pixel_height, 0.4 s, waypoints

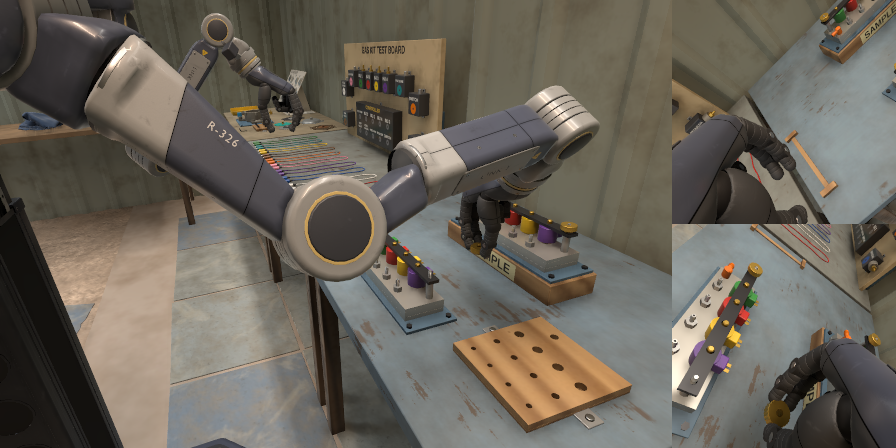R 214 308 578, 1 100 -1, -18 1 98, 17, tips 15 29 124, 24 61 126, 6 61 125, -10 41 57, -21 41 52. L -138 171 962, 0 100 0, -99 0 -16, 32, tips 15 -23 124, 23 -71 126, 6 -70 125, -10 -41 66, -21 -39 59. Base. Camera 425, -2 41 91, 100 5 0

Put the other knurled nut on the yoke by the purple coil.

R447248117500409501485t502513496i498491497m500495498r499501499l500500500 L281125254500500500499t500500500i500499500m500499500r500500500l500500500 B500500500
